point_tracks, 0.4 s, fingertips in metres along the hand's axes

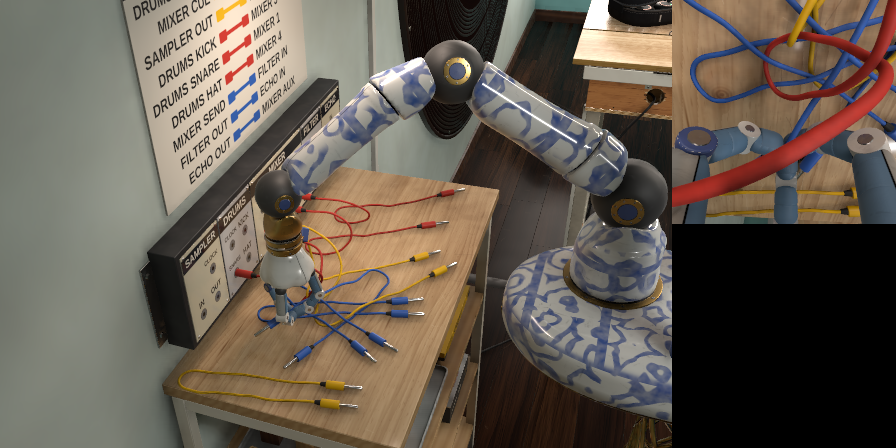R -76 162 1297, 5 83 55, 71 36 -61, 0, tips 0 -10 132, 7 4 132, -4 4 133. Base. Camera 896, -5 -83 -56
0: (285.2, 260.3, 1.231)
1: (287.6, 313.0, 1.303)
2: (295.3, 318.0, 1.291)
3 thumb: (0.000, -0.010, 0.132)
4 index: (0.007, 0.004, 0.132)
5 middle: (-0.004, 0.004, 0.133)
base: (0.000, 0.000, 0.000)

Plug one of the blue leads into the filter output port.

0: (285.7, 266.7, 1.239)
1: (288.1, 318.8, 1.311)
2: (295.8, 323.8, 1.299)
3 thumb: (0.000, -0.002, 0.128)
4 index: (-0.002, -0.001, 0.125)
5 middle: (0.004, -0.003, 0.125)
